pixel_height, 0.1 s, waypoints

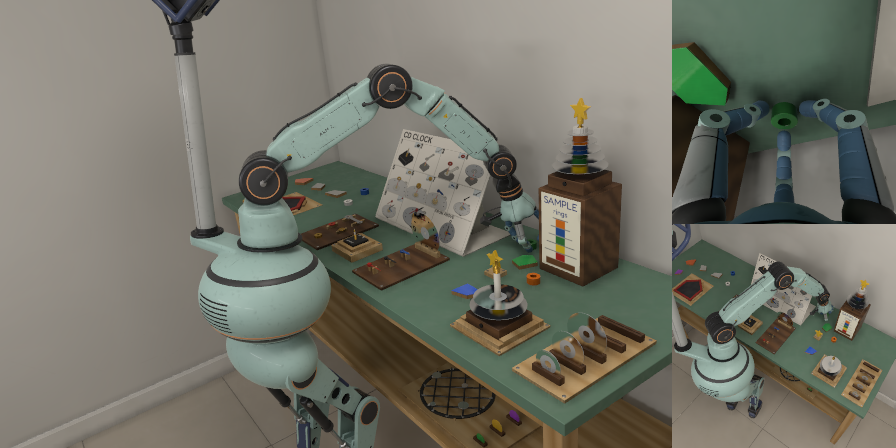R 423 731 1435, 30 95 3, 39 -15 91, 40, tips 0 -28 147, 25 15 147, -24 14 146. Base. Camera 742, -6 39 92, 99 15 0

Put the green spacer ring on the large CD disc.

R529242008500502500489t500505500i496497500m505496500 B500500500
